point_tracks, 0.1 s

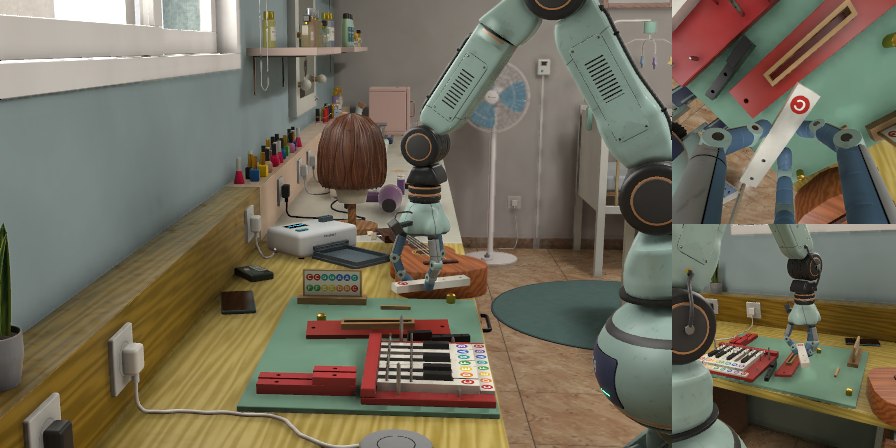R 161 104 1643, 0 98 21, -34 -19 92, 32, tips 0 -25 147, 20 12 146, -20 13 146. Base. Camera 521, -1 -98 -20
0: (423.1, 215.4, 1.618)
1: (427.8, 282.4, 1.619)
2: (415.7, 275.3, 1.667)
3: (0.000, -0.025, 0.147)
4: (0.020, 0.012, 0.146)
5: (-0.020, 0.013, 0.146)
base: (0.000, 0.000, 0.000)

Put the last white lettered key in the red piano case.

0: (424.0, 214.7, 1.597)
1: (430.0, 281.1, 1.607)
2: (415.9, 277.2, 1.634)
3: (0.000, -0.020, 0.145)
4: (0.019, 0.009, 0.145)
5: (-0.019, 0.010, 0.145)
